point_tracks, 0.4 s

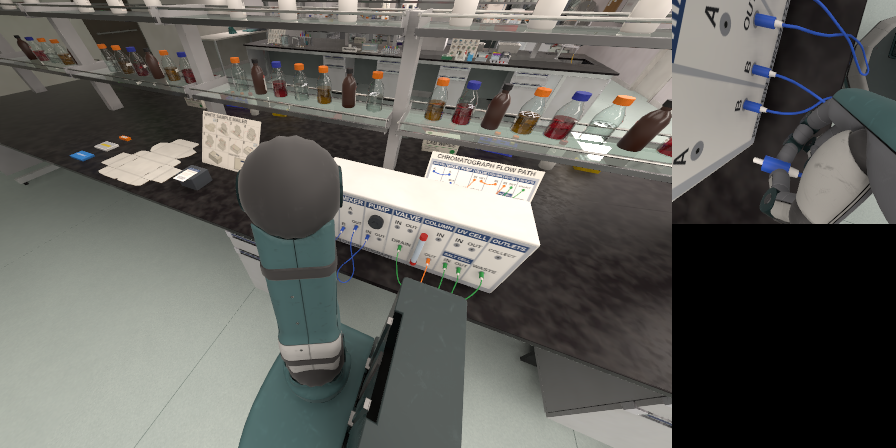R -78 -21 810, -40 -22 89, 48 77 41, 1, tips 17 34 106, 19 56 108, 7 45 62. Base. Head -66 46. Camera 1559, 0 -70 -72
0: (325.6, 224.9, 0.703)
1: (311.9, 214.9, 0.805)
2: (315.0, 219.6, 0.814)
3: (0.017, 0.034, 0.106)
4: (0.019, 0.056, 0.108)
5: (0.007, 0.045, 0.062)
base: (0.000, 0.000, 0.000)
head: (-1.149, 0.798)

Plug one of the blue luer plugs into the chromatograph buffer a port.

0: (326.4, 221.1, 0.713)
1: (312.8, 212.5, 0.816)
2: (315.7, 216.8, 0.824)
3: (0.018, 0.041, 0.102)
4: (0.021, 0.047, 0.103)
head: (-1.147, 0.798)
